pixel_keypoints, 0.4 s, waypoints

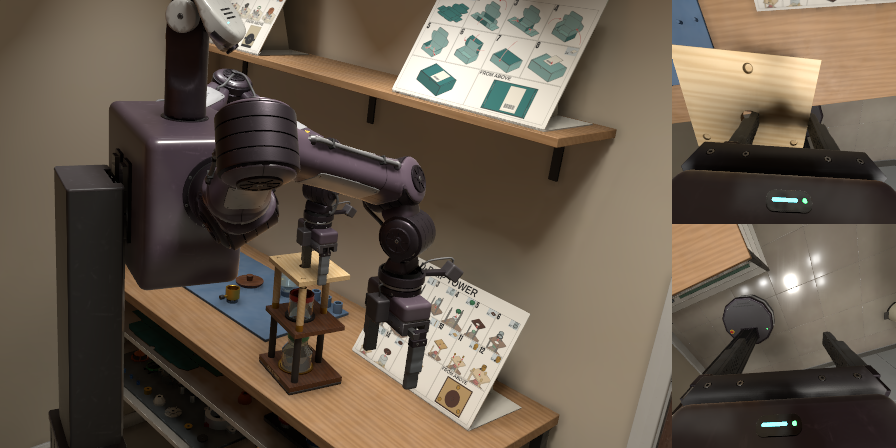R 82 210 1184, -10 94 33, 45 34 -82, 110. L -51 115 1787, -9 94 33, 50 33 -80, 67. Base. Camera 997, 10 -94 -33

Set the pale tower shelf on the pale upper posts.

R562596500532673500575734500 L481506502485587504469568500 B500500500
